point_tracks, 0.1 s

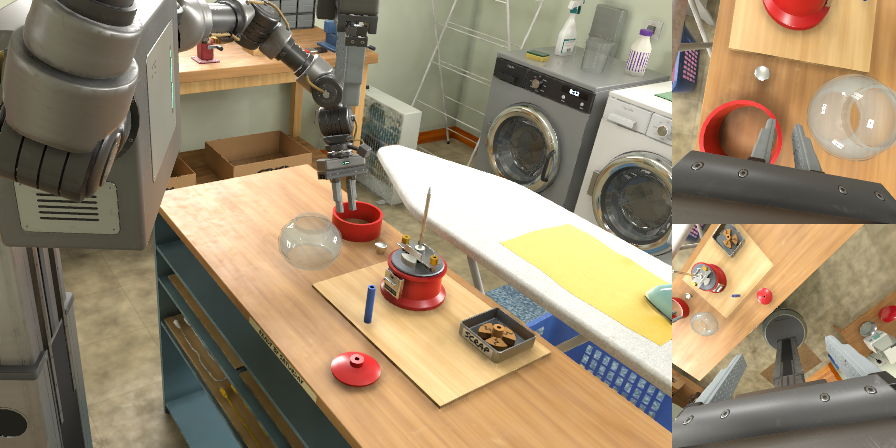R 14 -184 842, -8 87 49, 7 49 -87, 110. L 24 -43 1590, 11 98 16, -87 17 -47, 24. Base. Camera 828, 8 -87 -49
0: (354.9, -18.5, 0.784)
1: (341.6, 65.2, 0.898)
2: (350.5, 95.9, 0.786)
10: (339.4, 156.1, 1.571)
11: (337.0, 206.9, 1.579)
12: (352.7, 204.0, 1.600)
base: (0.000, 0.000, 0.000)

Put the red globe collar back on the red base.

0: (355.6, -18.0, 0.783)
1: (342.2, 65.7, 0.898)
2: (351.2, 96.5, 0.785)
10: (332.3, 155.5, 1.588)
11: (332.3, 205.8, 1.594)
12: (347.4, 202.3, 1.617)
